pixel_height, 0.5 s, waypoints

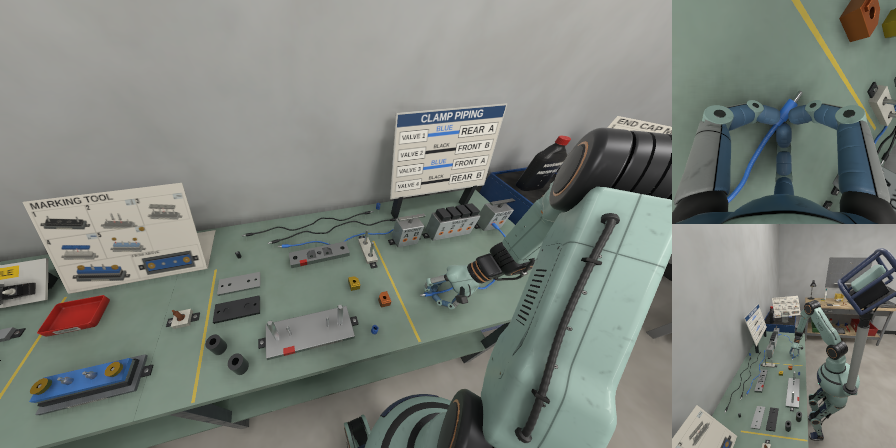R 305 666 352, -55 84 5, -35 -29 89, 12, tips 0 -14 133, 12 7 133, -12 7 132. Base. Head -15 45. Camera 673, 0 71 71, 100 0 0

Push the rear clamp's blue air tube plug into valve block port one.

R430292008501500500488t500504498i495497497m505498497 B500500500
